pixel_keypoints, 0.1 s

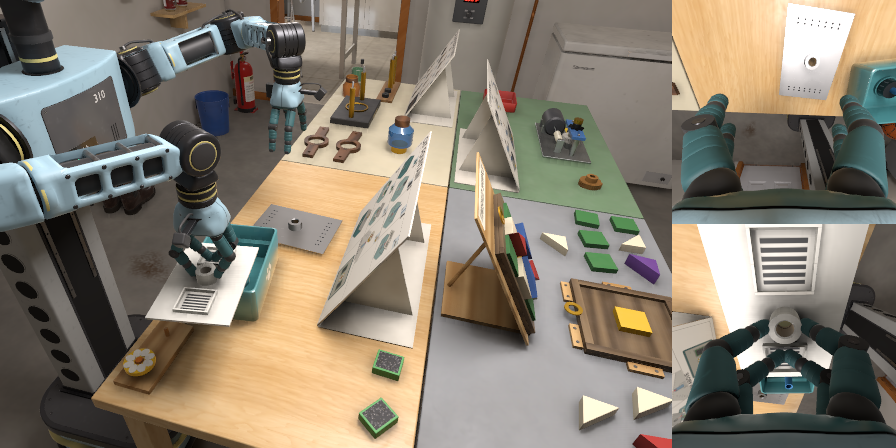R -219 68 775, -4 80 59, -99 -9 6, 26, tips 18 -20 130, 19 22 131, -19 6 127, -19 -5 127. L -115 -214 1081, -4 81 59, -23 57 -79, 112, tips 19 66 131, 19 -66 131, -19 -66 131, -19 66 131. Base. Camera 697, 3 -81 -59

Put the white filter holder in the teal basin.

R370456536386541533370539532t500519492i500470486m500486492r500515492 L451294500443385500460351500 B500500500
